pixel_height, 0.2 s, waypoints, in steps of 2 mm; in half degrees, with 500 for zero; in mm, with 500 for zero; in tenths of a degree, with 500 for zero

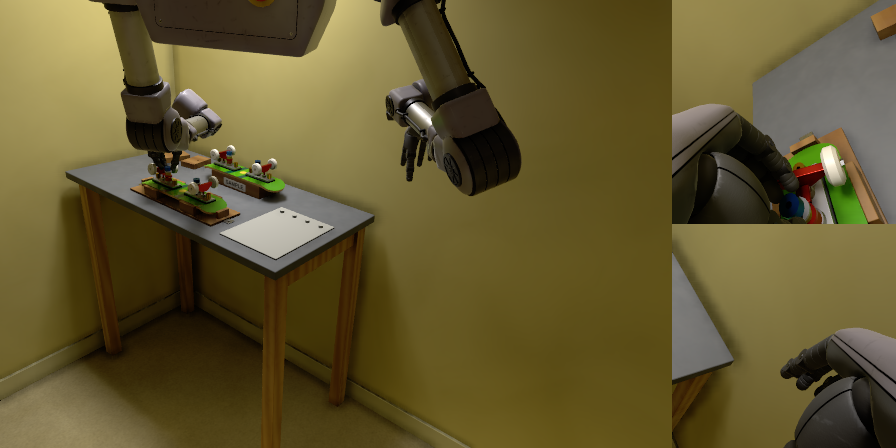R 209 343 1076, 0 100 0, 10 0 100, 96, tips 15 -12 123, 26 105 124, 5 106 125, -16 106 122, -40 102 103. L -466 468 1315, 0 100 0, 92 0 -40, 20, tips 15 -30 124, 22 -65 126, 5 -64 125, -11 -40 66, -27 -37 59. Base. Camera 1348, 4 43 90, 100 -8 0

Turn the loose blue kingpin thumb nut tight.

Rt500500500i500500500 L167165439499501500492t500497501i499506500m500505501r500500500l500499499 B500500500
